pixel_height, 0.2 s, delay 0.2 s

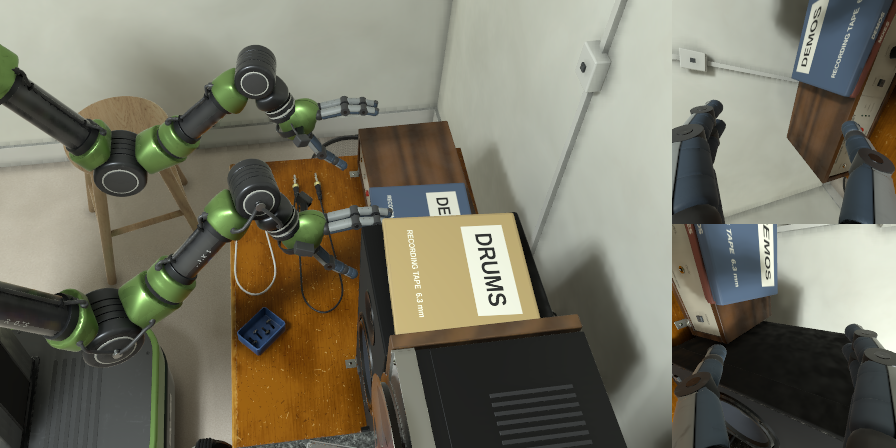R 50 1022 734, 92 38 4, 37 -92 13, 126, tips 0 -75 145, 12 73 147, -12 73 147. L 34 1023 995, 92 38 -2, -38 91 -15, 126, tips 0 75 145, 12 -74 146, -12 -74 146. Camera 1291, 0 79 61, 100 0 0

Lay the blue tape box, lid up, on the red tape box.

R366246269500500500499t500500500i500500500m500500500 L354136268t500500500i500500500m500500500
